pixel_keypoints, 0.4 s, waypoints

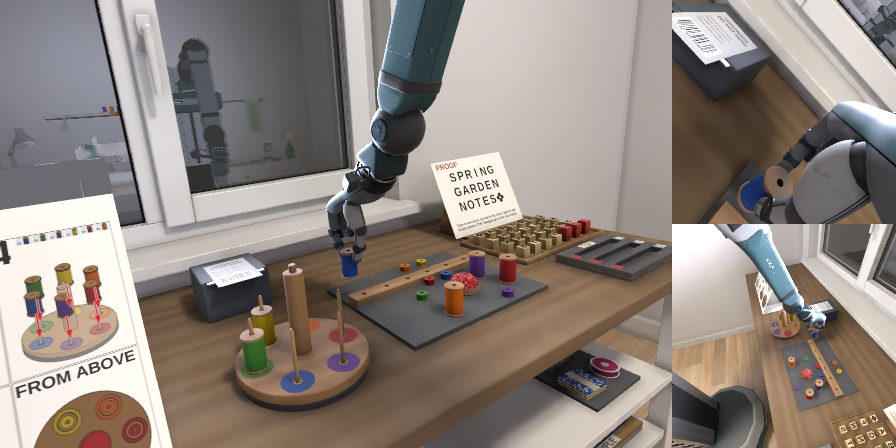R 23 49 688, 8 96 26, -61 -16 78, 13, tips 15 28 124, 15 67 125, 7 43 67. Base. Camera 323, -9 -96 -26

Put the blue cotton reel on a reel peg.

R503413340514535353504532340t501511497i501489497m500501496 B500500500
